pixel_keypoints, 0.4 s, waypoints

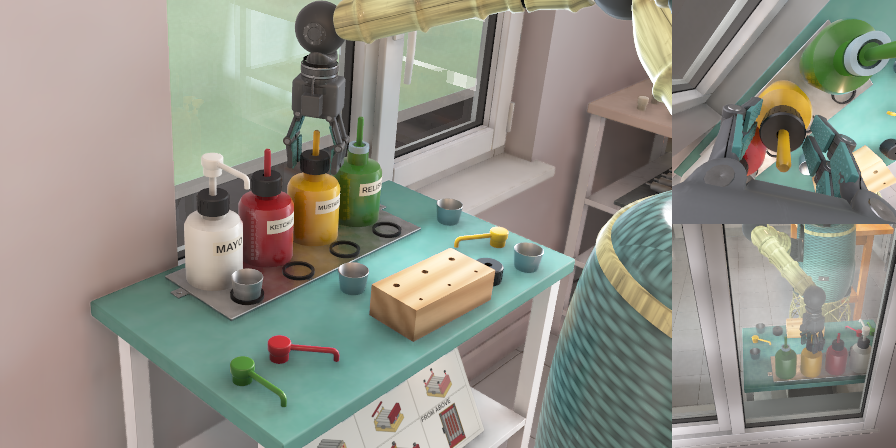R -35 -116 1510, -5 89 46, 96 16 -21, 65. Camera 751, 5 -89 -46

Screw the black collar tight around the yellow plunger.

R482304500458407480499395520
